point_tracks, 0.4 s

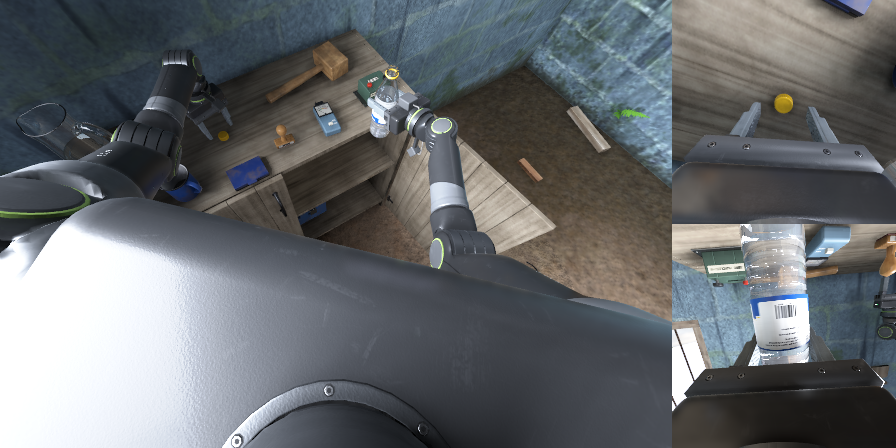R 124 -341 713, -57 -66 48, -81 54 -21, 60. L -364 -298 822, 0 36 93, -70 67 -26, 66. Camera 1556, 0 -36 -93
0: (412.7, 117.4, 0.655)
1: (392.3, 89.9, 0.721)
2: (369.4, 103.0, 0.704)
10: (199.4, 95.7, 0.710)
11: (206.3, 135.0, 0.811)
12: (228.9, 119.1, 0.833)

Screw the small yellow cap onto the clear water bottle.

0: (412.7, 117.4, 0.654)
1: (391.4, 90.1, 0.720)
2: (370.2, 102.3, 0.704)
10: (200.2, 97.3, 0.714)
11: (207.9, 135.6, 0.816)
12: (228.5, 121.0, 0.836)
